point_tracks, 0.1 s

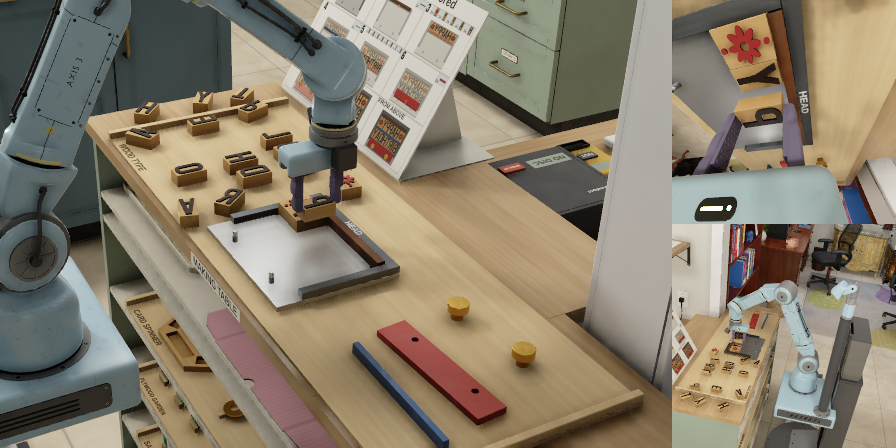R -6 -42 1622, -3 87 50, 88 -22 43, 50. Camera 860, 3 -86 -51
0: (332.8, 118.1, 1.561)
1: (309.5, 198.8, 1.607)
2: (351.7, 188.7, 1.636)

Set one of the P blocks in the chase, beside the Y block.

0: (332.8, 125.0, 1.565)
1: (312.3, 204.3, 1.614)
2: (348.7, 195.4, 1.639)
